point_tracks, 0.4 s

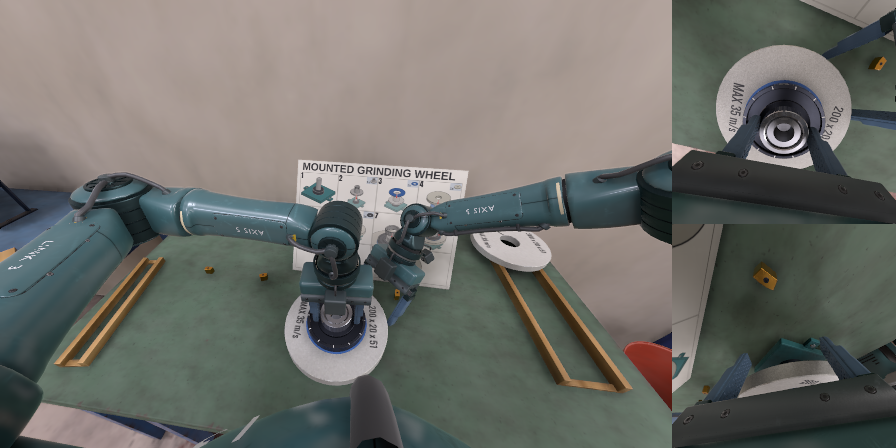R 86 174 514, -38 87 31, 60 49 -63, 96. L 1 170 429, 0 78 63, 100 4 -5, 65. Base. Camera 506, 0 -78 -62
0: (398.6, 256.7, 0.476)
1: (356.3, 283.6, 0.550)
2: (393.0, 320.2, 0.478)
10: (335.9, 272.8, 0.353)
11: (358.2, 315.0, 0.427)
12: (313.1, 312.2, 0.431)
base: (0.000, 0.000, 0.000)

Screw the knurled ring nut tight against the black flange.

0: (398.7, 256.4, 0.475)
1: (356.4, 283.4, 0.549)
2: (393.1, 320.0, 0.477)
10: (336.2, 272.1, 0.353)
11: (355.9, 305.7, 0.441)
12: (314.0, 321.4, 0.416)
